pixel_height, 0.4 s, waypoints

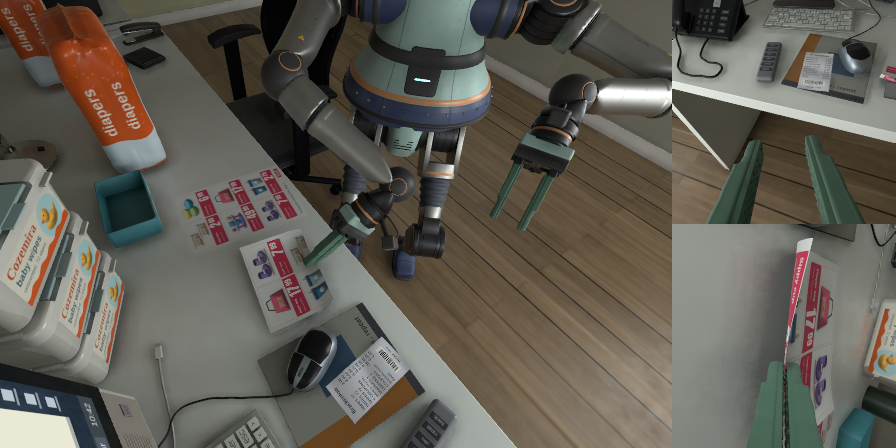R -24 616 409, -69 63 -34, -57 -77 -28, 2. L 313 457 400, -42 62 -67, -84 1 54, 35. Camera 645, 3 77 63, 100 -4 0

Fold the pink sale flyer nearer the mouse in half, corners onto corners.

R310259032501499499511 L508217188
